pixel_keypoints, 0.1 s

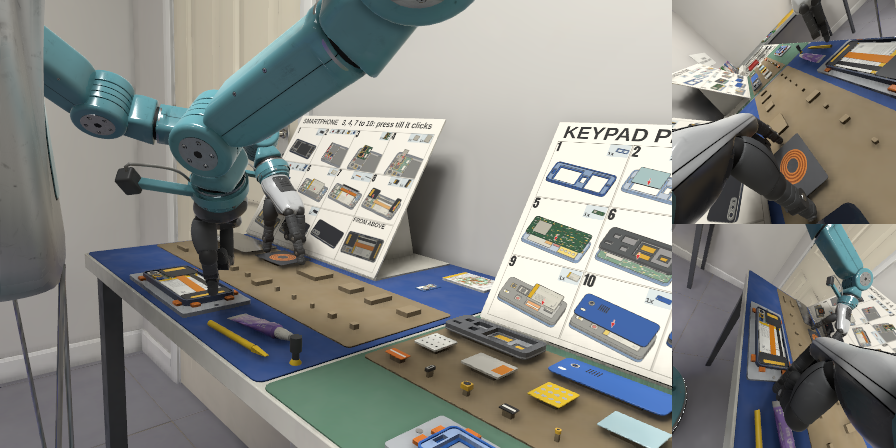R -154 80 676, -4 98 19, -6 -19 98, 0, tips 21 44 80, 17 47 124, 6 44 74. L -95 50 963, -3 98 19, -65 -16 75, 64, tips 15 7 125, 15 -101 125, 6 -44 74. Base. Camera 252, 4 -98 -19

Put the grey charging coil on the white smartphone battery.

R378452500t500500500i500500500m500500500 L447445501433537503462551498t500500500i500500500m500500500 B500500500
